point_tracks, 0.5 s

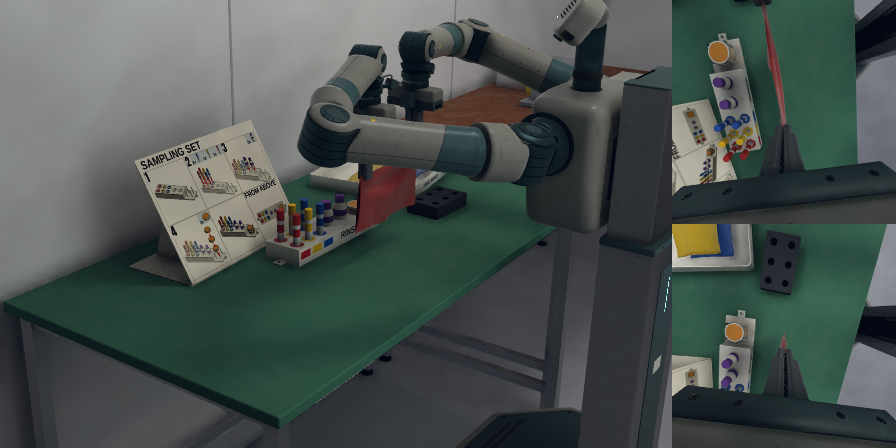R 188 -173 2316, 0 93 37, 81 22 -55, 2. L 67 -114 2160, 0 93 36, 81 22 -55, 2. Base. Camera 899, 1 -93 -36
0: (413.7, 104.0, 2.272)
1: (408.1, 151.2, 2.322)
2: (415.9, 152.8, 2.310)
10: (365.2, 121.9, 2.117)
11: (368.4, 174.0, 2.154)
12: (360.3, 172.1, 2.167)
base: (0.000, 0.000, 0.000)

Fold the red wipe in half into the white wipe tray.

0: (413.8, 104.0, 2.272)
1: (408.6, 151.3, 2.321)
2: (415.6, 152.7, 2.310)
10: (365.2, 121.9, 2.116)
11: (368.3, 174.0, 2.154)
12: (360.4, 172.2, 2.166)
base: (0.012, -0.073, -0.001)
